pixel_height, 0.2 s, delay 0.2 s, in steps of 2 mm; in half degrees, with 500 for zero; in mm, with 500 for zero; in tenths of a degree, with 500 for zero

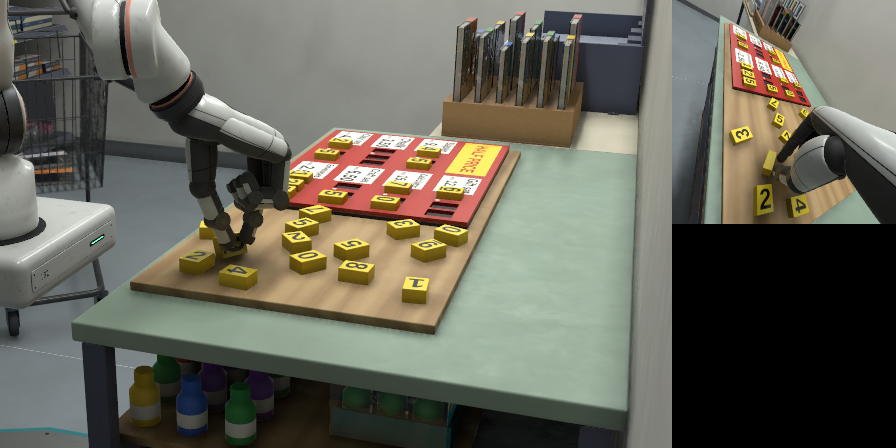R -114 409 1150, 3 100 1, 82 -4 58, 0, tips 21 52 177, 23 81 179, 9 62 106, -14 57 94, -30 56 85. Base. Camera 1319, 1 33 95, 100 -2 0

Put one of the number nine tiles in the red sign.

R231223459500500500500t500500501i500500500m500500499r500500500l500500500 B500500500
